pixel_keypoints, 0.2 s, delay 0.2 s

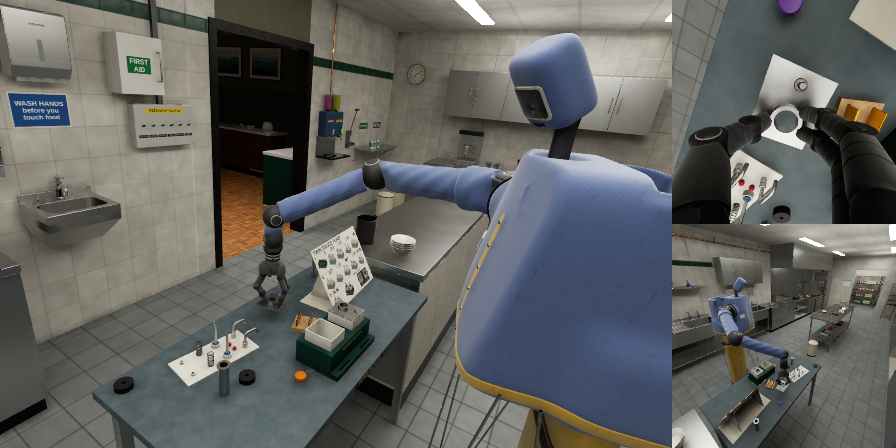R -268 306 1527, -9 94 34, 99 12 -6, 33, tips 0 -28 176, 15 28 178, -15 27 178. Base. Camera 921, 8 -94 -34

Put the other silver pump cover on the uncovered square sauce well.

R449565449445603455452607445t500519493i500486496m500484495 B500500500
